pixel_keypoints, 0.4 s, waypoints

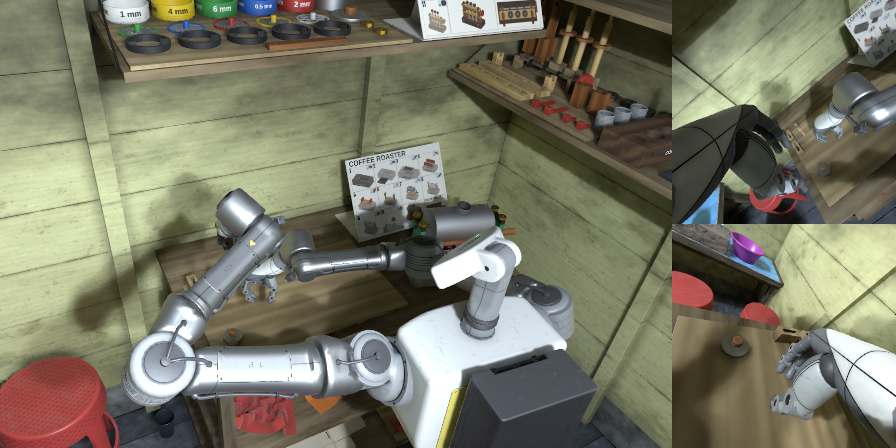R -222 219 1602, -6 81 58, -99 -14 9, 33, tips 15 26 134, 26 75 135, 7 75 135, -11 44 72. L -231 78 1285, -7 81 58, 37 56 -74, 40, tips 14 -23 134, 25 -79 135, 7 -79 135, -11 -44 71. Base. Camera 1202, 7 -81 -58

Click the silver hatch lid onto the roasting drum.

R424562501435611500415606501t500500500m500500501r500500500 L401486501406560498399535503t500500500i500500500m500500500r500500500 B491520576
